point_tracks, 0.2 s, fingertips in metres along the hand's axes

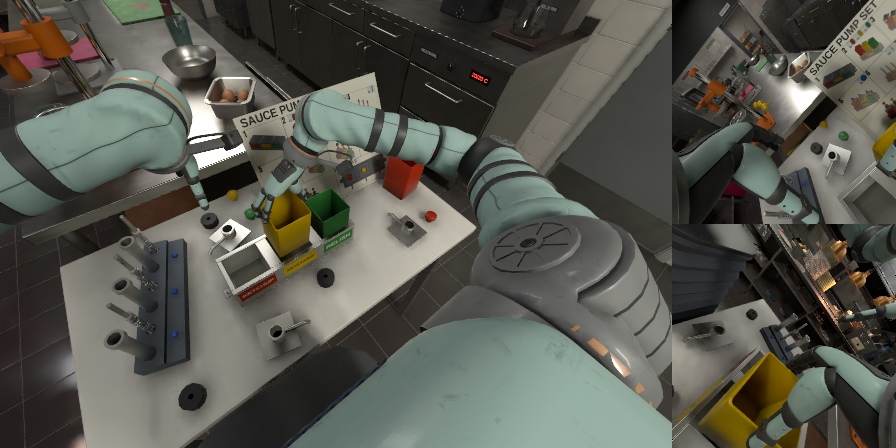R -109 -32 564, -8 53 85, -81 45 -36, 80, tips 12 -11 103, 18 83 106, 3 82 106. L -240 -64 462, -3 60 80, 59 66 -48, 81, tips 13 10 103, 18 -89 104, 3 -90 105. Base. Head -36 51. Camera 657, 3 -60 -80
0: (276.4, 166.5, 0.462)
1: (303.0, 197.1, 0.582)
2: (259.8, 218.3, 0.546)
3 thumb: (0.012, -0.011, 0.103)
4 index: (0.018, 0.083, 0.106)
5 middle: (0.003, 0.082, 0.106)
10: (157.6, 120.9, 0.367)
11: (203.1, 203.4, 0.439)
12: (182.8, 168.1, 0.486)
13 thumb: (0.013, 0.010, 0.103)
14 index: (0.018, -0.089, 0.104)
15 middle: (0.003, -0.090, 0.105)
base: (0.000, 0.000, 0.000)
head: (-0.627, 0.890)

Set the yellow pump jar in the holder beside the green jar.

0: (276.7, 167.2, 0.465)
1: (300.1, 200.0, 0.581)
2: (263.4, 217.6, 0.550)
3 thumb: (0.013, 0.011, 0.107)
4 index: (0.017, 0.069, 0.108)
5 middle: (0.003, 0.073, 0.106)
10: (157.5, 120.9, 0.367)
11: (203.0, 203.5, 0.438)
12: (182.7, 168.2, 0.486)
